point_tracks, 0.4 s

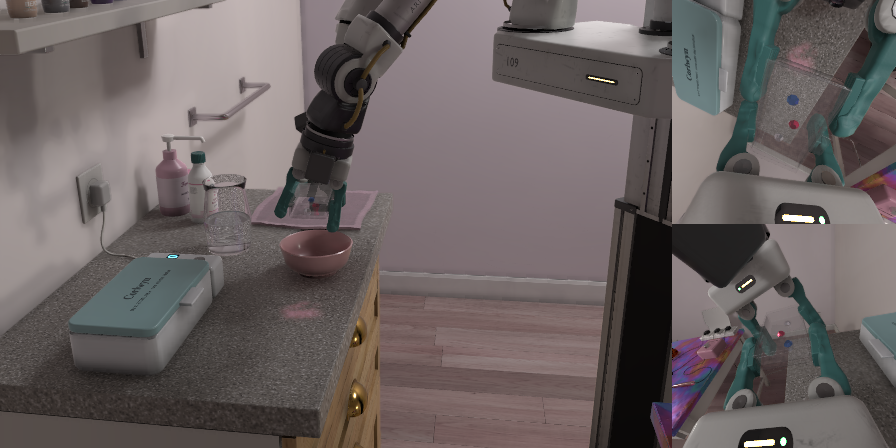R -29 -38 1046, -8 35 -93, -100 -1 8, 53. L -37 -13 1017, -26 90 36, 96 27 2, 56. Camera 510, -3 -94 -35
0: (322.3, 170.4, 1.158)
1: (340.2, 195.7, 1.043)
2: (287.3, 195.3, 1.049)
10: (329.9, 128.8, 0.973)
11: (334.4, 220.8, 1.017)
12: (279.7, 205.5, 1.016)

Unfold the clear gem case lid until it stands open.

0: (321.2, 171.8, 1.158)
1: (334.8, 199.3, 1.045)
2: (289.0, 194.8, 1.049)
10: (328.0, 127.2, 0.972)
11: (332.8, 218.3, 1.016)
12: (284.5, 206.5, 1.016)
